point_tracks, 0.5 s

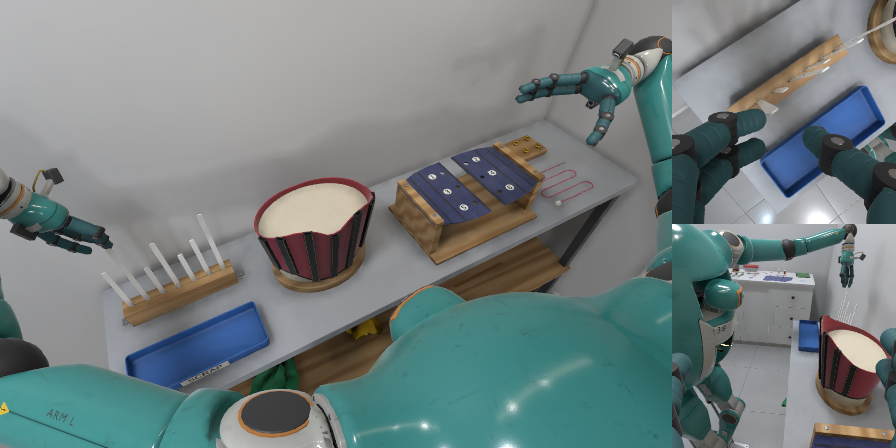R 392 -194 667, -84 51 -19, -53 -69 50, 126, tips 0 -75 146, 12 74 147, -12 74 147. L -448 35 701, 28 46 85, 95 -3 -30, 25, tips 0 22 146, 12 -20 147, -12 -20 147. Base. Camera 804, -4 -66 -75
0: (605.3, 82.9, 0.690)
1: (593.2, 136.7, 0.631)
2: (525.1, 91.6, 0.704)
3: (0.000, -0.075, 0.146)
4: (0.012, 0.074, 0.147)
5: (-0.012, 0.074, 0.147)
10: (31.9, 210.8, 0.600)
11: (103.0, 241.9, 0.695)
12: (84.4, 242.3, 0.708)
13: (0.000, 0.022, 0.146)
14: (0.012, -0.020, 0.147)
15: (-0.012, -0.020, 0.147)
base: (0.000, 0.000, 0.000)

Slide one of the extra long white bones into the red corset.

10: (45.8, 223.4, 0.627)
11: (109.0, 251.3, 0.724)
12: (98.7, 251.5, 0.732)
13: (0.000, 0.010, 0.146)
14: (0.012, -0.011, 0.147)
15: (-0.012, -0.011, 0.147)
